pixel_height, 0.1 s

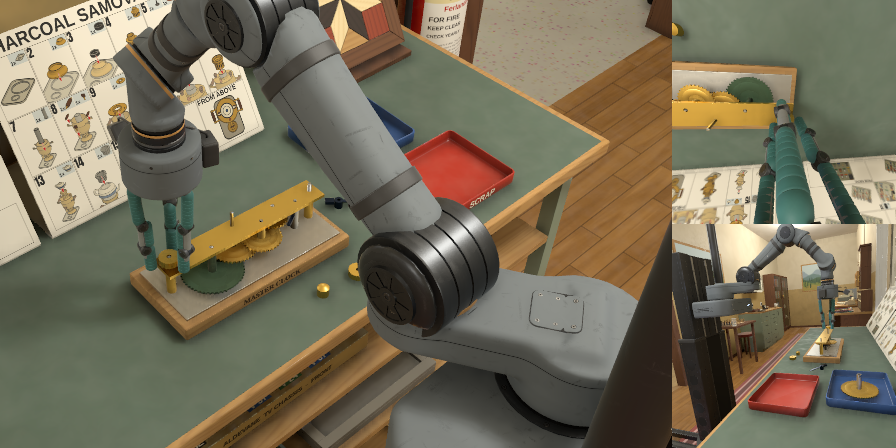R -176 918 927, 0 100 -1, -4 -1 -100, 35. Base. Camera 1017, 4 67 74, 100 -5 0

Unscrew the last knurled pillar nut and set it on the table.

R167254099500552500500 B500500500
